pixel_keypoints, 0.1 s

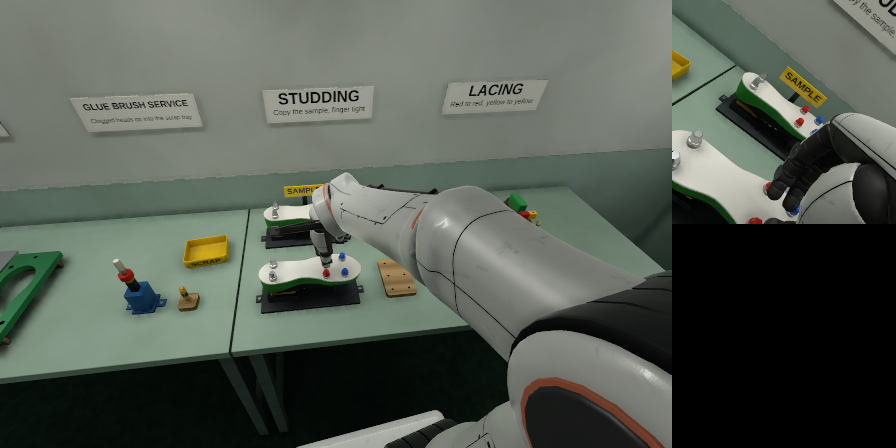R -27 78 762, 1 75 66, -15 -65 74, 17, tips 21 48 176, 34 87 178, 9 86 177, -14 57 93, -30 56 84. Base. Camera 761, 0 -75 -67

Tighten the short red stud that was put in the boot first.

R487494506490558503487538509t500497501i500501500m500502501r500500501l500500501 B500500500
